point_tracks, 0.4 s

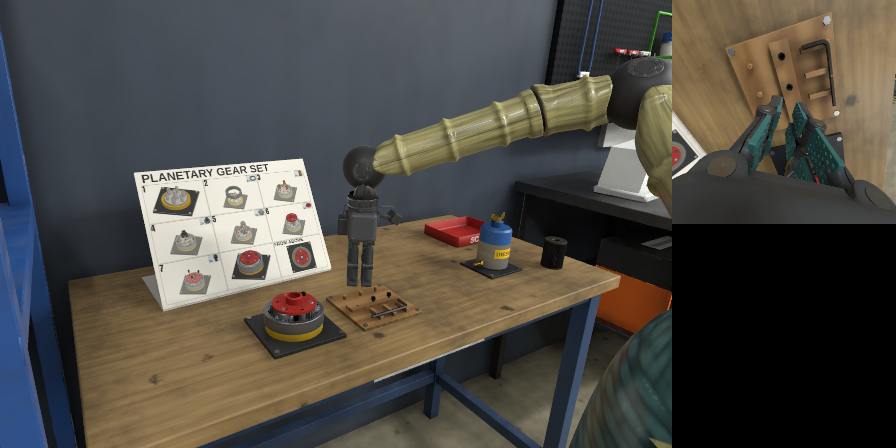R 49 109 963, -3 95 31, -2 31 -95, 17. Base. Camera 473, 3 -95 -31
0: (360.9, 220.5, 0.926)
1: (358.0, 270.9, 0.980)
2: (358.6, 278.1, 0.945)
base: (0.000, 0.000, 0.000)

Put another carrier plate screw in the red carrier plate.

0: (360.9, 222.5, 0.927)
1: (357.7, 272.7, 0.982)
2: (358.9, 279.9, 0.947)
